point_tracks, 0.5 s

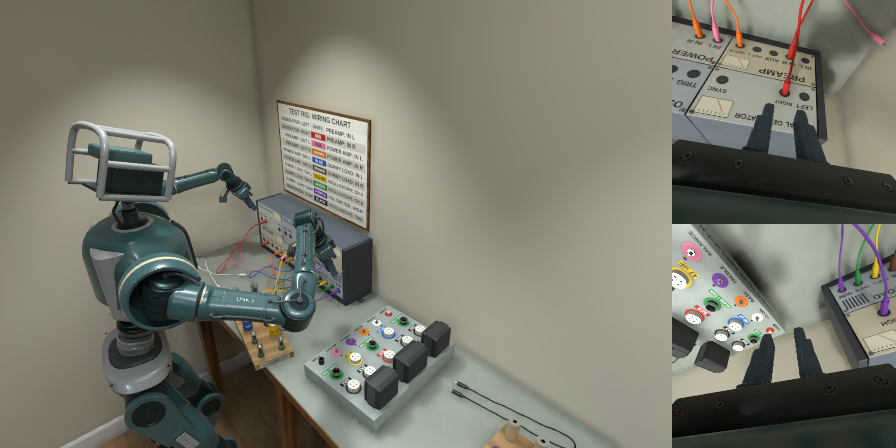R -15 148 1321, 35 75 55, -46 -38 81, 25. L -371 -77 1798, 39 64 66, -63 -34 70, 25. Base. Camera 1779, -2 -90 -44
0: (316.5, 241.8, 1.255)
1: (333.5, 272.0, 1.303)
2: (327.4, 265.5, 1.339)
10: (236.0, 186.4, 1.719)
11: (248.6, 204.0, 1.814)
12: (253.4, 207.0, 1.782)
base: (0.000, 0.000, 0.000)

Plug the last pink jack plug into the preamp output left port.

0: (316.5, 241.8, 1.255)
1: (333.5, 272.0, 1.303)
2: (327.4, 265.6, 1.339)
10: (235.6, 186.1, 1.722)
11: (247.6, 203.6, 1.818)
12: (252.9, 206.5, 1.788)
